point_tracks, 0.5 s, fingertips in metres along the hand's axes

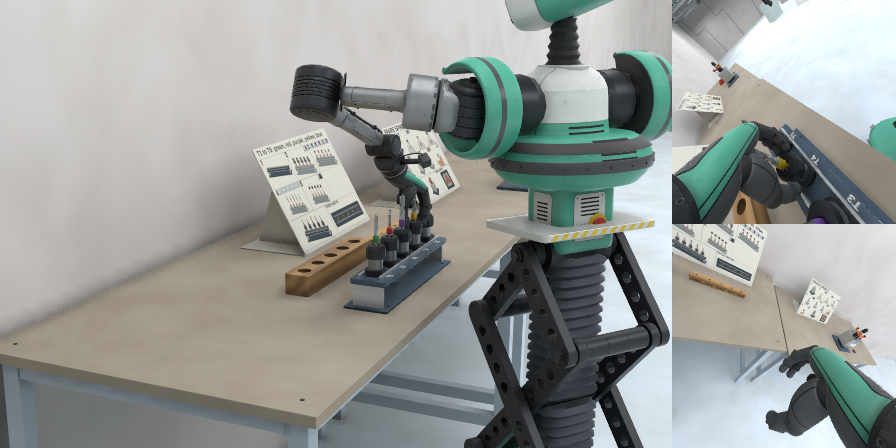R 668 -184 2443, 0 97 23, -54 -20 82, 58, tips 15 10 124, 24 83 125, 6 83 125, -10 40 66, -22 40 59. L 183 -4 2268, 0 97 24, -63 18 -75, 47, tips 15 -16 125, 24 -78 125, 6 -78 125, -10 -40 66, -22 -39 59. Base. Camera 1473, 0 -97 -24
0: (601.1, 103.3, 2.415)
1: (609.8, 152.7, 2.412)
2: (586.3, 148.5, 2.475)
3 thumb: (0.015, 0.010, 0.124)
4 index: (0.024, 0.083, 0.125)
5 middle: (0.006, 0.083, 0.125)
6 ring: (-0.010, 0.040, 0.066)
7 little: (-0.022, 0.040, 0.059)
10: (413.5, 171.2, 2.239)
11: (404.3, 223.9, 2.242)
12: (420.6, 218.7, 2.293)
13 thumb: (0.015, -0.016, 0.125)
14 index: (0.024, -0.078, 0.125)
15 middle: (0.006, -0.078, 0.125)
16 ring: (-0.010, -0.040, 0.066)
17 little: (-0.022, -0.039, 0.059)
base: (0.000, 0.000, 0.000)

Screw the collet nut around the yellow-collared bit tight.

0: (601.0, 103.2, 2.415)
1: (609.8, 152.7, 2.411)
2: (586.2, 148.4, 2.475)
7 little: (-0.021, 0.040, 0.059)
10: (413.6, 171.4, 2.239)
11: (414.7, 224.9, 2.234)
12: (411.3, 218.3, 2.300)
15 middle: (0.006, -0.079, 0.125)
17 little: (-0.021, -0.039, 0.059)
